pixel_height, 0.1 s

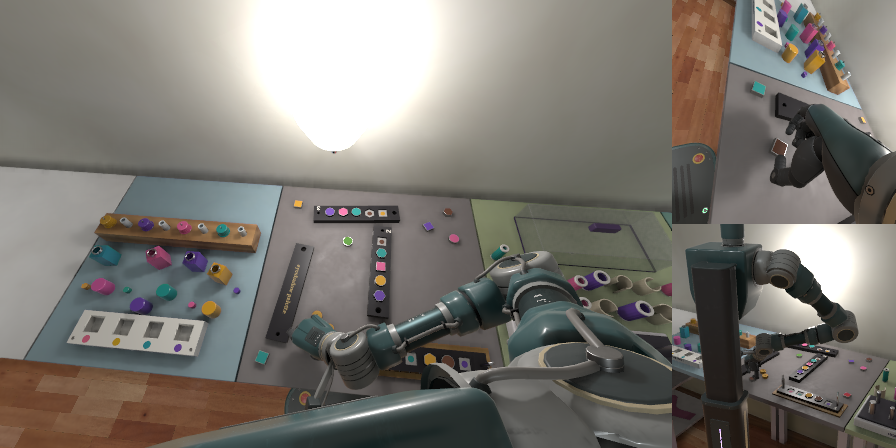R -63 731 97, 0 100 0, -83 0 56, 22, tips 16 21 107, 17 72 108, 6 43 74, -10 40 66, -21 39 60. Base. Camera 753, 0 85 52, 100 0 0

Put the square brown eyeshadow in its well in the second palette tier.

R310346018500500500501t500500500m500500500r500500500l501500499
